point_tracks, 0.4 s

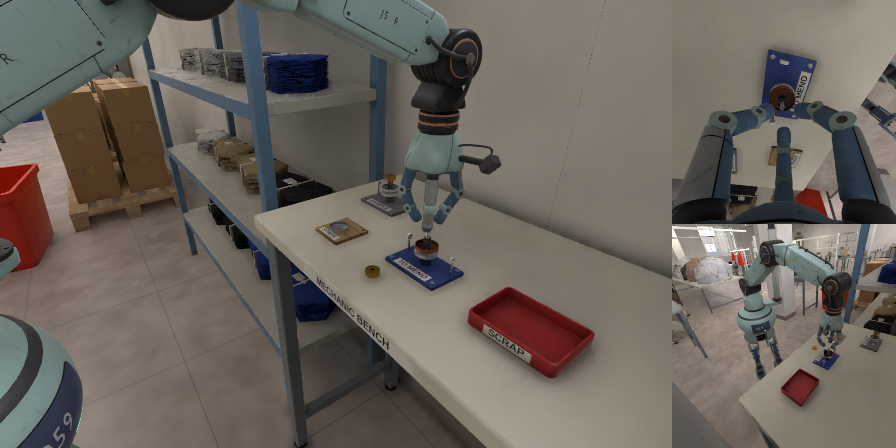R 157 -10 644, 2 89 46, -96 14 -23, 26, tips 0 -21 147, 19 11 147, -18 10 146. Base. Camera 390, -3 -89 -46
0: (434.3, 148.1, 0.589)
1: (439.2, 215.2, 0.649)
2: (414.6, 218.8, 0.639)
3: (0.000, -0.021, 0.147)
4: (0.019, 0.011, 0.147)
5: (-0.018, 0.010, 0.146)
base: (0.000, 0.000, 0.000)

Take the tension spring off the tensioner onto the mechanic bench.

0: (433.8, 167.2, 0.603)
1: (439.0, 230.9, 0.664)
2: (415.0, 234.9, 0.653)
3: (0.000, -0.021, 0.146)
5: (-0.018, 0.010, 0.147)
